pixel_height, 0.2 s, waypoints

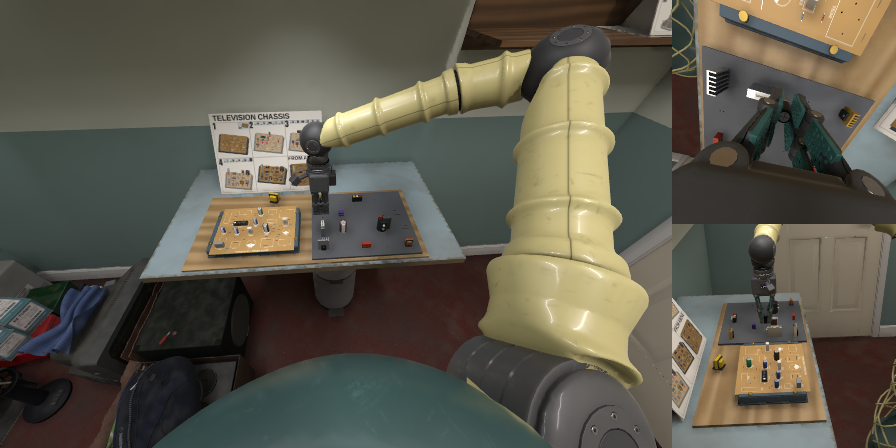R -49 527 588, 0 100 0, -8 0 100, 13. Camera 628, 0 72 70, 100 0 0

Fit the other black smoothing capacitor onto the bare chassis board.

R304210103500500501487
